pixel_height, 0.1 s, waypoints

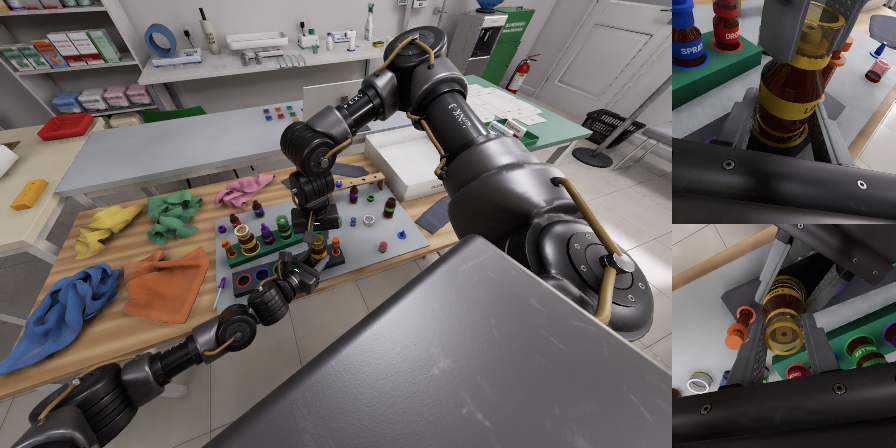R -52 516 356, -1 100 0, -99 -1 -17, 33. L -54 584 353, 49 32 81, 86 1 -51, 46. Base. Head -36 51. Camera 636, 0 78 63, 100 0 0

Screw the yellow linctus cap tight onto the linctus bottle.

R318242116501501498490 L317254052500500498488 B500500500 E504500
